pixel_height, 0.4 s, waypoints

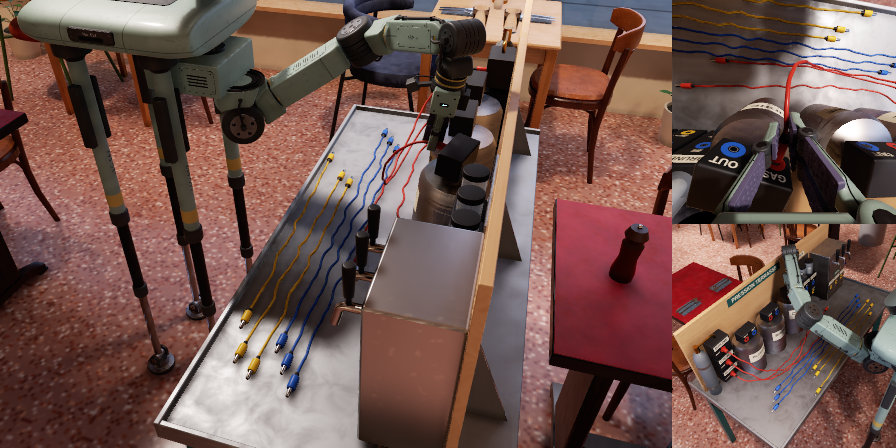R 212 647 1126, -11 99 13, 22 -10 97, 10. Base. Camera 922, 0 62 79, 100 0 0

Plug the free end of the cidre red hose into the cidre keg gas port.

R432140274499500500490 B500500500
